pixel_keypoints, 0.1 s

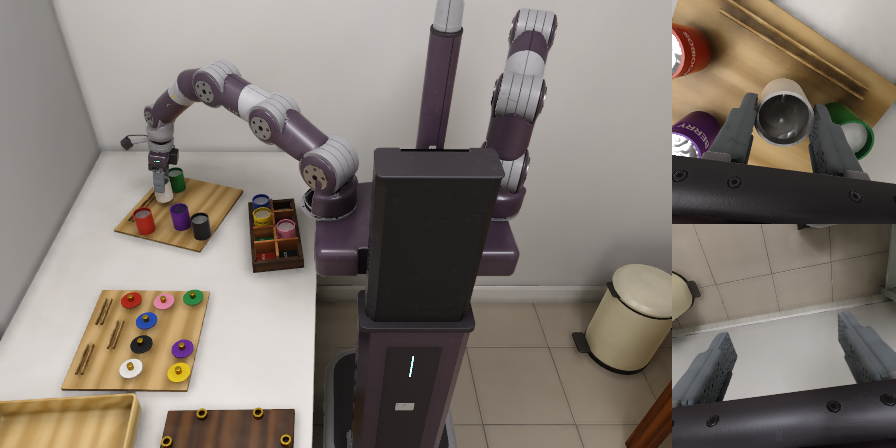R 444 -112 1569, -1 75 67, -100 0 -1, 94. L -501 -120 1597, -18 74 65, -4 -66 75, 48. Base. Camera 1072, 1 -74 -67

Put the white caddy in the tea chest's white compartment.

R664387500675440500635440500 L339378490341421488338440492 B500500500
